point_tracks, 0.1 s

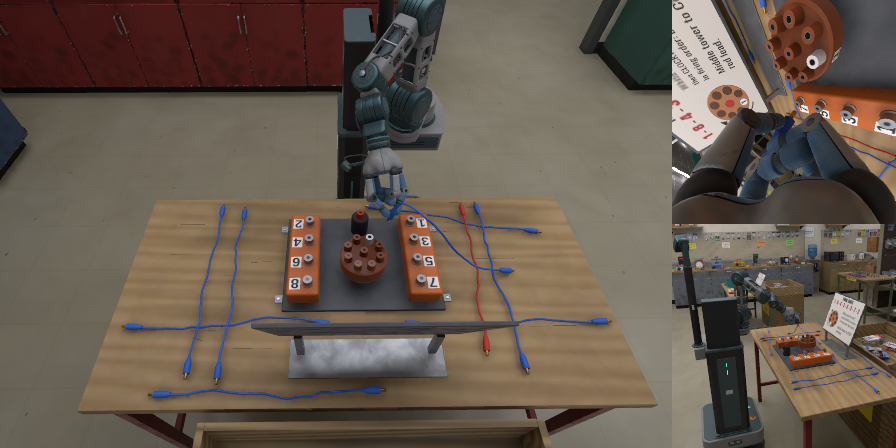R 141 -36 993, 18 98 9, 88 -21 43, 10, tips 0 -11 158, -15 0 130, 0 17 157, 23 0 97. Base. Camera 990, 0 -62 -78
0: (381.0, 163.4, 0.982)
1: (384.3, 210.2, 0.987)
2: (393.6, 208.1, 1.000)
3: (0.000, -0.011, 0.158)
4: (-0.015, 0.000, 0.130)
5: (0.000, 0.017, 0.157)
6: (0.023, 0.000, 0.097)
base: (0.000, 0.000, 0.000)

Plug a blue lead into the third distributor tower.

0: (367.4, 172.9, 1.002)
1: (370.3, 218.5, 1.005)
2: (377.4, 217.4, 1.009)
3: (0.000, 0.002, 0.150)
4: (-0.017, 0.000, 0.127)
5: (0.000, -0.002, 0.147)
6: (0.023, 0.000, 0.099)
